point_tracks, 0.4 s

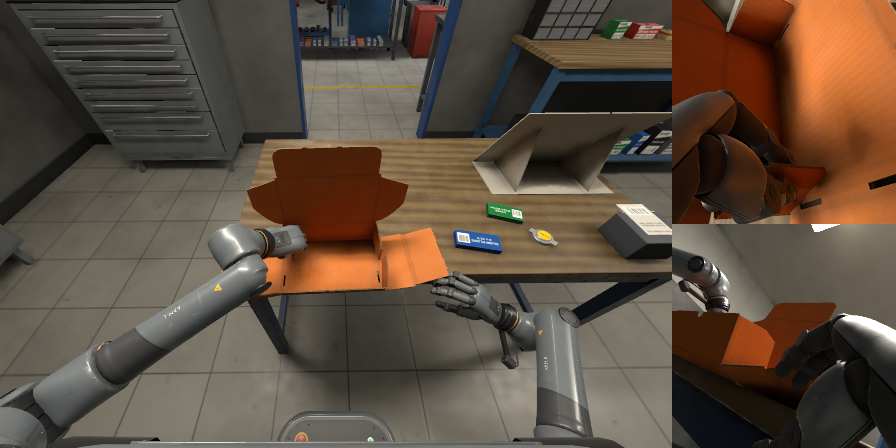R 261 183 645, -81 -5 58, -37 -71 -59, 58, tips 17 9 123, 27 84 125, 6 83 125, -16 85 121. L -121 70 677, -17 24 95, -91 33 -25, 0, tips 14 -41 123, 24 -53 125, 6 -54 123, -14 -42 56. Base. Head 0 49. Camera 1391, 0 -66 -75
0: (493.9, 307.1, 0.575)
1: (440.1, 303.5, 0.668)
2: (436.1, 286.8, 0.622)
3: (0.017, 0.009, 0.123)
4: (0.027, 0.084, 0.125)
5: (0.006, 0.083, 0.125)
6: (-0.016, 0.085, 0.121)
10: (289.8, 241.7, 0.563)
11: (286.0, 250.8, 0.675)
12: (293.2, 248.1, 0.680)
13: (0.014, -0.041, 0.123)
14: (0.024, -0.053, 0.125)
15: (0.006, -0.054, 0.123)
16: (-0.014, -0.042, 0.056)
base: (0.000, 0.000, 0.000)
head: (0.001, 0.850)

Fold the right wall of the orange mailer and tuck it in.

0: (497.5, 285.3, 0.553)
1: (443.2, 291.0, 0.644)
2: (435.1, 279.0, 0.593)
5: (0.006, 0.084, 0.125)
6: (-0.016, 0.084, 0.122)
10: (289.7, 243.4, 0.573)
11: (285.7, 253.1, 0.684)
12: (292.8, 250.5, 0.689)
13: (0.023, -0.079, 0.100)
14: (0.022, -0.030, 0.114)
15: (0.006, -0.037, 0.113)
